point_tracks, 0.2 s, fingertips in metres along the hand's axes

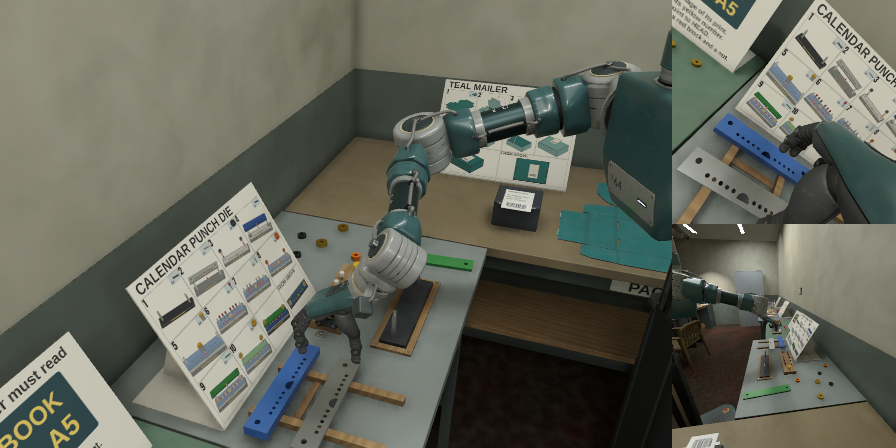R -13 211 1034, 0 88 48, -94 -17 31, 79, tips 15 -1 124, 24 90 125, 6 95 125, -10 41 67, -21 39 59. Base. Camera 1632, 0 -87 -49
0: (326.7, 289.9, 0.976)
1: (355.3, 355.6, 1.018)
2: (300.4, 342.1, 1.049)
3 thumb: (0.015, -0.001, 0.124)
4 index: (0.024, 0.090, 0.125)
5 middle: (0.006, 0.095, 0.125)
6 ring: (-0.010, 0.041, 0.067)
7 little: (-0.021, 0.039, 0.059)
base: (0.000, 0.000, 0.000)

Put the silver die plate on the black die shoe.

0: (326.6, 315.1, 1.002)
1: (352.3, 377.6, 1.046)
2: (302.7, 364.8, 1.074)
3 thumb: (0.015, 0.004, 0.124)
4 index: (0.024, 0.089, 0.125)
5 middle: (0.006, 0.090, 0.125)
6 ring: (-0.010, 0.040, 0.067)
7 little: (-0.021, 0.039, 0.060)
